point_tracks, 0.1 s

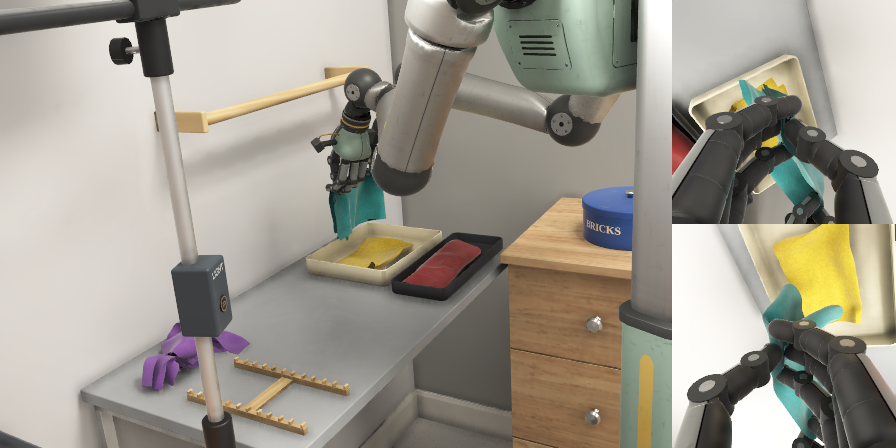R 92 -124 1682, -29 80 53, 58 59 -57, 0, tips 0 -10 144, 23 -3 143, 0 7 147, -23 -3 146. L 8 -84 1589, -20 79 59, -49 -60 64, 0, tips 0 9 144, 23 4 143, 0 -9 148, -23 4 145. Base. Camera 1393, -9 -95 -31
0: (393.1, 122.5, 1.619)
1: (372.7, 166.0, 1.688)
2: (378.1, 170.8, 1.677)
3: (0.000, -0.010, 0.144)
4: (0.023, -0.003, 0.143)
5: (0.000, 0.007, 0.147)
6: (-0.023, -0.003, 0.146)
10: (350.4, 136.2, 1.519)
11: (336.4, 181.3, 1.595)
12: (341.0, 186.6, 1.583)
13: (0.000, 0.009, 0.144)
14: (0.023, 0.004, 0.143)
15: (0.000, -0.009, 0.148)
16: (-0.023, 0.004, 0.145)
base: (0.000, 0.000, 0.000)

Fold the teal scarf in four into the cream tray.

0: (393.1, 122.5, 1.619)
1: (372.9, 165.9, 1.688)
2: (378.2, 170.7, 1.677)
3: (0.000, 0.003, 0.138)
5: (0.000, -0.003, 0.143)
6: (-0.023, -0.007, 0.142)
10: (350.1, 136.3, 1.518)
11: (336.2, 181.4, 1.595)
12: (340.8, 186.7, 1.582)
13: (0.000, -0.004, 0.138)
14: (0.023, 0.005, 0.143)
15: (0.000, 0.002, 0.143)
16: (-0.023, 0.007, 0.143)
base: (0.000, 0.000, -0.064)
